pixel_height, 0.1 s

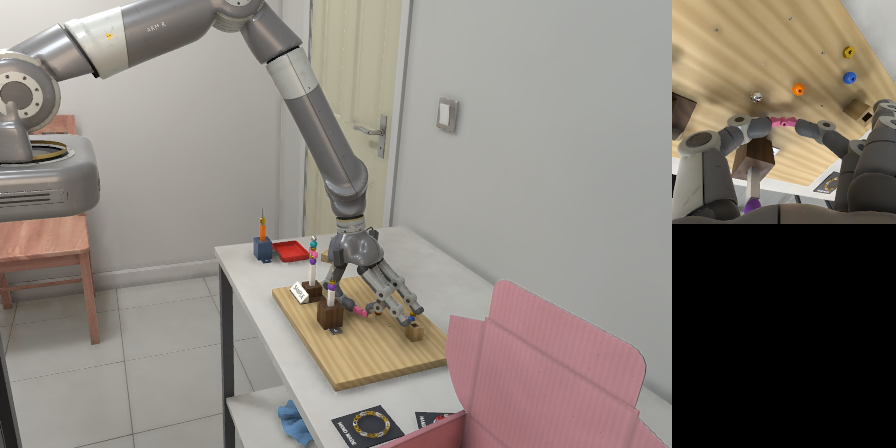R 82 560 992, 17 98 -12, 82 -21 -54, 28, tips 0 -28 158, 30 117 163, 0 24 160, -30 118 163. Base. Camera 602, 2 35 94, 100 -5 0

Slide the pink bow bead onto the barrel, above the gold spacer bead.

R359295076500506500485t500504499i500492506m500495498r500492506 B500500500
